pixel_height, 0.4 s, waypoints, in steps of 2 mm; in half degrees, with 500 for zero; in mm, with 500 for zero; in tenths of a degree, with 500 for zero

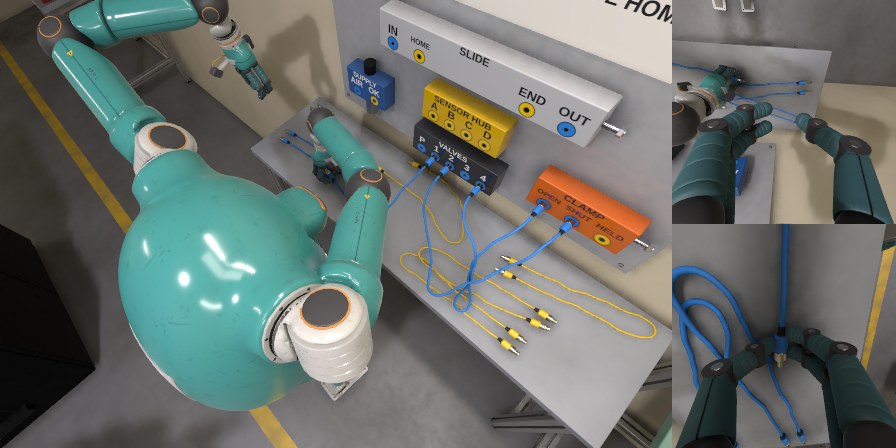R -137 898 687, -5 100 2, -81 -3 -59, 9, tips 0 -17 145, 12 9 146, -12 9 146. L -287 615 776, 10 99 9, -69 0 72, 25, tips 0 22 145, 12 -21 146, -12 -21 146. Base. Camera 1675, -11 86 49, 99 13 0

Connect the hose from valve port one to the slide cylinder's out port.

R328169403500500501491t500513495i500492497m500489496 L257087530500500500501t500500501i500499500m500500500 B500500500
